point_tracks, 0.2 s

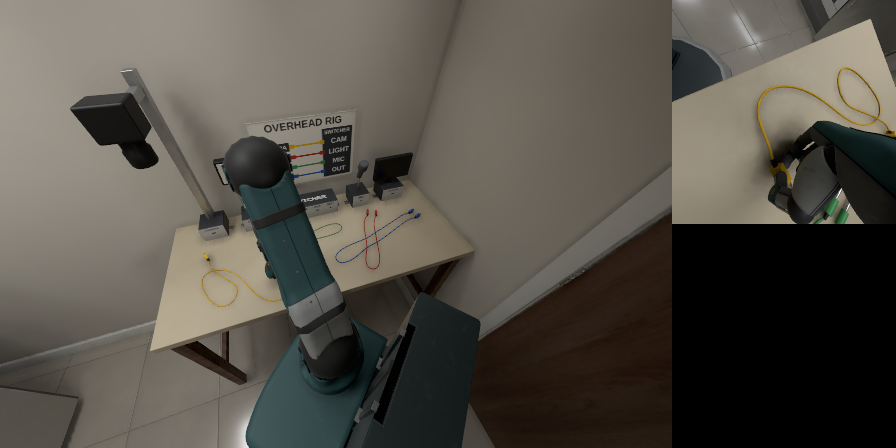R -186 179 871, 43 22 88, -76 61 22, 1, tips 18 35 106, 19 56 108, 7 45 63. Base. Head -59 47. Camera 1629, 0 -69 -73
0: (265.5, 267.9, 0.766)
1: (289.1, 267.6, 0.869)
2: (285.3, 270.6, 0.873)
3: (0.018, 0.035, 0.106)
4: (0.019, 0.056, 0.108)
5: (0.007, 0.045, 0.063)
base: (0.000, 0.000, 0.000)
head: (-1.027, 0.814)

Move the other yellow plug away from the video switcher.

0: (265.0, 267.6, 0.764)
1: (288.6, 267.4, 0.867)
2: (285.0, 270.3, 0.872)
3: (0.019, 0.040, 0.103)
4: (0.020, 0.051, 0.105)
